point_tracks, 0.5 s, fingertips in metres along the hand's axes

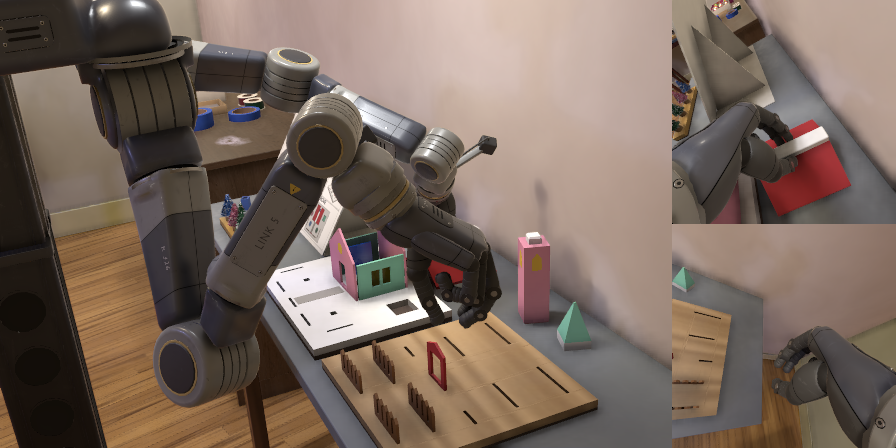R 122 93 820, 9 92 39, 99 -5 -11, 14, tips 15 32 124, 24 61 125, 6 62 125, -10 41 66, -22 39 60. L 203 18 1416, 33 83 45, 35 33 -88, 19, tips 15 -30 125, 24 -64 125, 6 -64 125, -10 -40 66, -21 -39 60. Base. Camera 635, -9 -92 -39
0: (446.6, 205.9, 0.774)
1: (434.0, 311.3, 0.822)
2: (466.3, 310.1, 0.818)
3 thumb: (0.015, 0.032, 0.124)
4 index: (0.024, 0.061, 0.125)
5 middle: (0.006, 0.062, 0.125)
6 ring: (-0.010, 0.041, 0.066)
7 little: (-0.022, 0.039, 0.060)
10: (427.4, 176.9, 1.362)
11: (451.0, 236.8, 1.399)
12: (440.9, 229.4, 1.433)
13 thumb: (0.015, -0.030, 0.125)
14 index: (0.024, -0.064, 0.125)
15 middle: (0.006, -0.064, 0.125)
16 ring: (-0.010, -0.040, 0.066)
17 little: (-0.021, -0.039, 0.060)
base: (0.000, 0.000, 0.000)

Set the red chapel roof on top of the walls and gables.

0: (446.6, 205.9, 0.773)
1: (433.9, 311.3, 0.822)
2: (466.4, 310.1, 0.818)
3 thumb: (0.015, 0.033, 0.125)
5 middle: (0.006, 0.061, 0.125)
6 ring: (-0.010, 0.041, 0.065)
7 little: (-0.021, 0.039, 0.060)
10: (427.4, 176.9, 1.362)
11: (448.7, 235.0, 1.407)
12: (443.1, 231.0, 1.426)
13 thumb: (0.016, -0.039, 0.122)
14 index: (0.024, -0.061, 0.125)
15 middle: (0.007, -0.060, 0.124)
16 ring: (-0.010, -0.040, 0.063)
17 little: (-0.021, -0.039, 0.057)
